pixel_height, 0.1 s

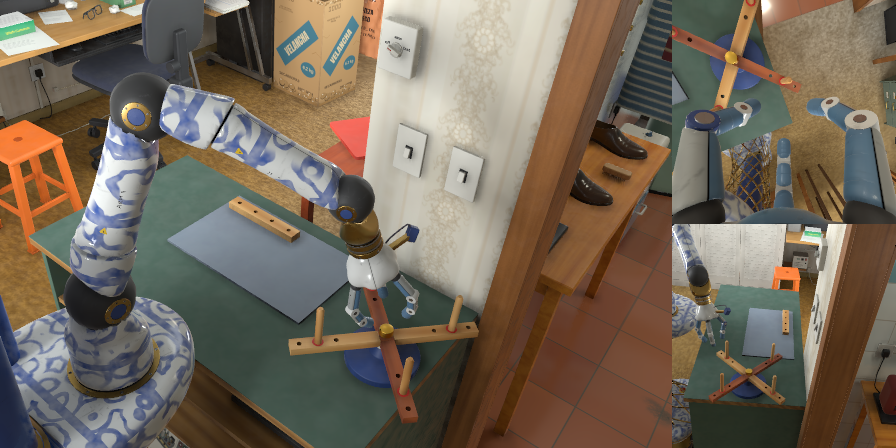R 149 808 805, 33 94 4, 7 1 -100, 60, tips 0 -38 147, 33 19 146, -33 19 146. Base. Camera 1114, 5 61 79, 100 -8 0

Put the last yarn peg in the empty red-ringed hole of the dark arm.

R384310301500500500501t500500500i500500500m500500500
